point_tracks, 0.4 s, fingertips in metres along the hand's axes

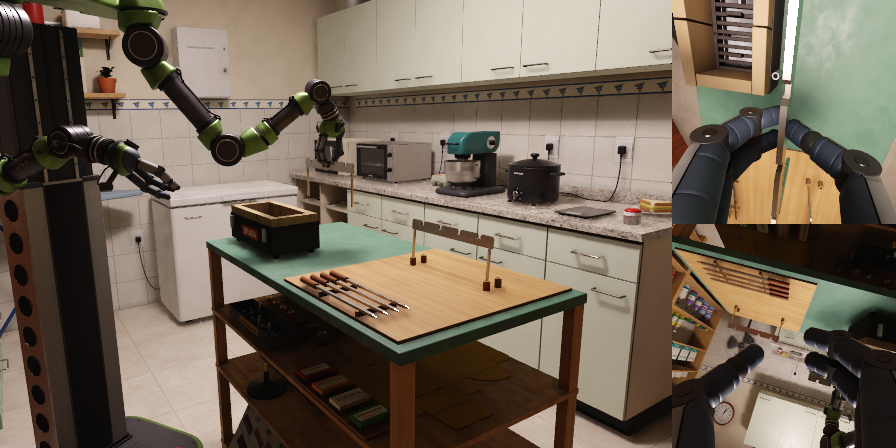R -383 -83 1189, 76 52 39, -55 19 81, 34, tips 0 -26 146, 12 25 147, -12 25 147. L -26 -204 1725, -12 99 11, 84 4 54, 0, tips 0 8 144, 12 -8 146, -12 -7 146. Base. Camera 440, -2 -98 -20
0: (120.2, 157.4, 1.141)
1: (171.8, 184.0, 1.167)
2: (165.1, 189.9, 1.210)
3 thumb: (0.000, -0.026, 0.146)
4 index: (0.012, 0.025, 0.147)
5 middle: (-0.012, 0.025, 0.147)
10: (331.5, 125.7, 1.711)
11: (329.8, 162.3, 1.731)
12: (324.7, 161.7, 1.720)
13 thumb: (0.000, 0.008, 0.144)
14 index: (0.012, -0.008, 0.146)
15 middle: (-0.012, -0.007, 0.146)
base: (0.000, 0.000, 0.000)

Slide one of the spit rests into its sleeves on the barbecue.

0: (120.6, 157.5, 1.141)
1: (172.2, 184.1, 1.167)
2: (165.5, 190.0, 1.210)
4 index: (0.012, 0.025, 0.146)
10: (332.0, 125.6, 1.711)
11: (330.2, 162.1, 1.730)
12: (325.1, 161.5, 1.719)
13 thumb: (0.000, -0.017, 0.130)
14 index: (0.012, 0.012, 0.135)
15 middle: (-0.012, 0.014, 0.135)
base: (-0.098, 0.021, 0.001)
